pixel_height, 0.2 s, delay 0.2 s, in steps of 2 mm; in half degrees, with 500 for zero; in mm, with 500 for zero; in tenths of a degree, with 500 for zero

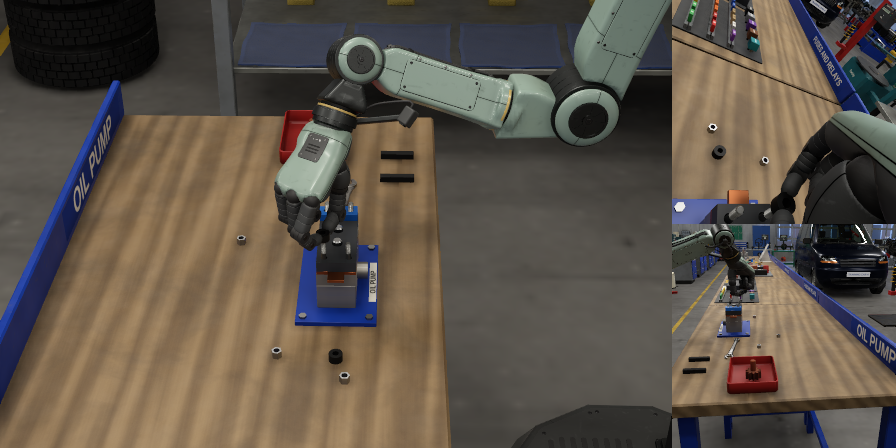R -38 916 1331, 0 100 0, -57 0 -82, 5, tips 22 38 128, 24 71 131, 8 52 82, -14 49 72. Base. Camera 1859, -1 56 83, 100 2 0

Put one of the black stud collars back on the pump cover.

R319242468500500500496t500503499i500497499m500500500r500500501 B500500500
